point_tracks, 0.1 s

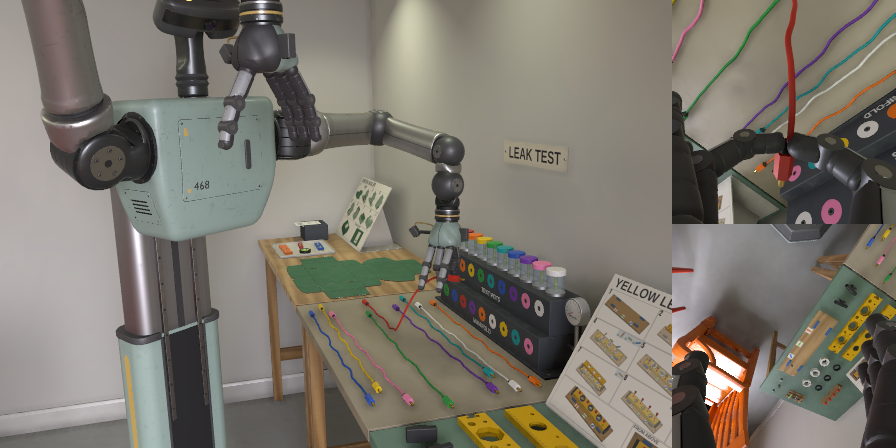R -96 -128 868, 4 98 20, 66 -17 73, 126, tips 0 -75 145, 23 74 147, 0 74 147, -23 74 147. L 268 138 1494, 0 99 12, 57 -10 81, 1, tips 0 12 127, 23 -87 141, 0 -7 129, -23 -87 141. Base. Camera 628, -4 -98 -20
0: (261.9, 44.9, 0.844)
1: (226.0, 136.3, 0.815)
2: (303.2, 129.7, 0.921)
3: (0.000, -0.075, 0.145)
4: (0.023, 0.074, 0.147)
5: (0.000, 0.074, 0.147)
6: (-0.023, 0.074, 0.147)
10: (445.8, 230.7, 1.480)
11: (446.7, 278.8, 1.502)
12: (443.1, 280.3, 1.485)
13: (0.000, 0.012, 0.127)
14: (0.023, -0.087, 0.141)
15: (0.000, -0.007, 0.129)
16: (-0.023, -0.087, 0.141)
base: (0.000, 0.000, 0.000)

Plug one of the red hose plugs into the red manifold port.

0: (261.9, 44.9, 0.844)
1: (226.1, 136.4, 0.815)
2: (303.3, 129.7, 0.921)
10: (442.0, 227.9, 1.544)
11: (442.8, 274.2, 1.566)
12: (441.1, 275.6, 1.547)
13: (0.000, 0.001, 0.121)
15: (0.000, 0.012, 0.116)
